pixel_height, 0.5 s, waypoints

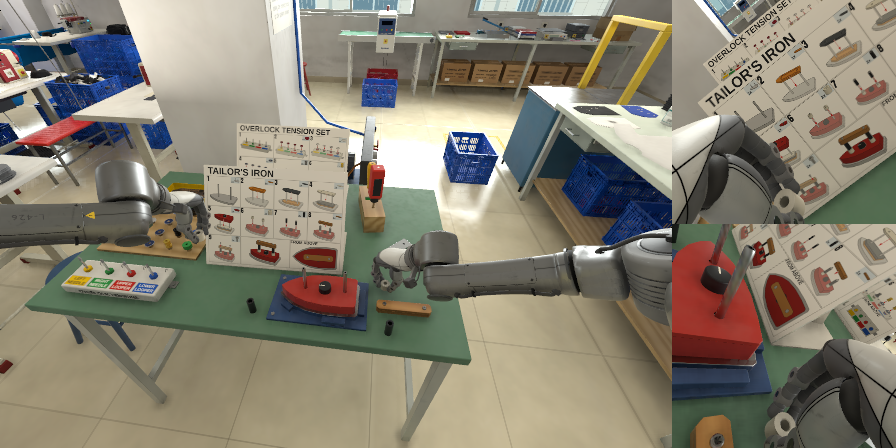R 137 661 519, 0 100 0, -68 0 73, 15, tips 16 34 134, 26 64 136, 7 66 135, -11 43 69. L -337 489 540, 0 100 0, -14 0 -99, 15, tips 16 -33 134, 25 -64 135, 7 -65 135, -11 -47 60. Base. Head 8 40. Camera 691, 0 65 76, 100 0 0

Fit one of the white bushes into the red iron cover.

R377271095500527500485t502524491i497486495m499489495r500501494 L198232202500500500485t495479494i499507498m499513494r500501500 B500500500
